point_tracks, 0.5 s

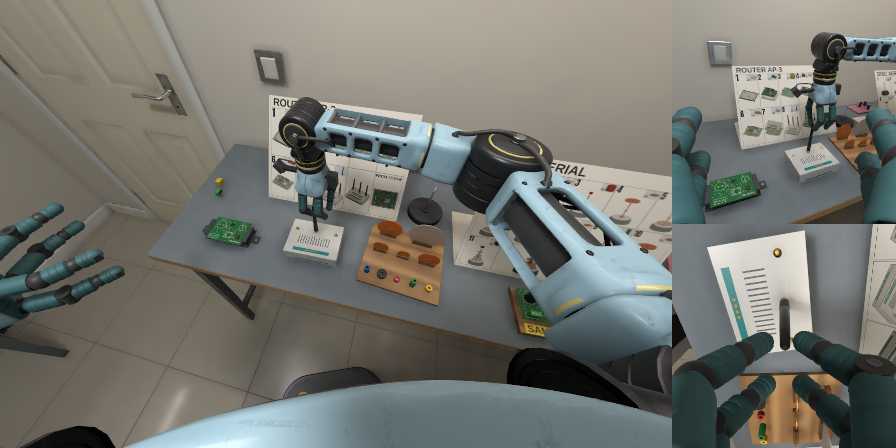R -39 -37 590, 7 60 80, 35 -76 54, 13, tips 18 -15 131, 19 14 131, -19 14 131, -19 -14 131. L -340 24 322, 59 -61 52, 80 44 -40, 112, tips 19 66 131, 19 -66 131, -19 -66 131, -19 66 131. Base. Camera 1457, 0 -58 -81
0: (311.5, 169.4, 0.494)
1: (316.2, 212.7, 0.581)
2: (321.4, 202.8, 0.599)
3: (0.018, -0.015, 0.131)
4: (0.019, 0.014, 0.131)
5: (-0.019, 0.014, 0.131)
6: (-0.019, -0.014, 0.131)
10: (-49.6, 313.7, 0.259)
11: (99.9, 266.3, 0.296)
12: (61.5, 219.3, 0.348)
13: (0.019, 0.066, 0.131)
14: (0.019, -0.066, 0.131)
15: (-0.019, -0.066, 0.131)
16: (-0.019, 0.066, 0.131)
base: (0.000, 0.000, 0.000)

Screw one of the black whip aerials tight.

0: (311.4, 166.6, 0.499)
1: (322.1, 206.8, 0.591)
2: (315.1, 198.3, 0.607)
4: (0.019, 0.014, 0.132)
5: (-0.019, 0.013, 0.131)
10: (-49.7, 313.8, 0.259)
11: (99.8, 266.4, 0.296)
12: (61.4, 219.3, 0.348)
